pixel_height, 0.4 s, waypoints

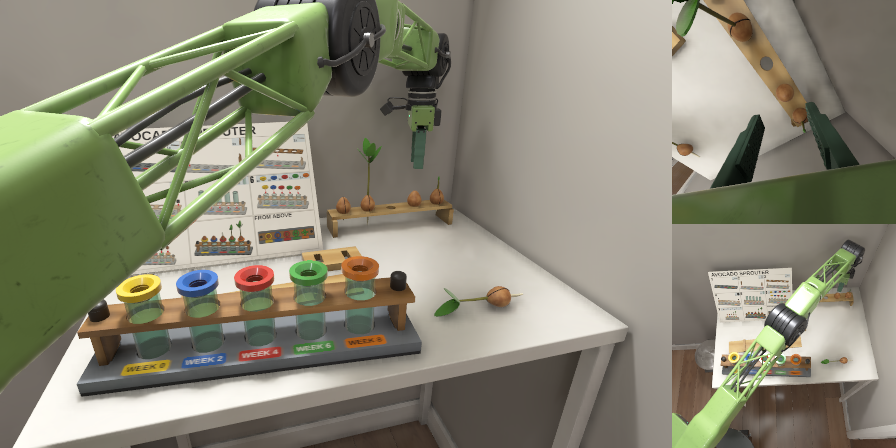R 195 243 922, 0 100 0, 9 0 100, 55. Base. Camera 402, 0 40 92, 100 1 0

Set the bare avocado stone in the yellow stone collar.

R413201058501501500500 B500500500
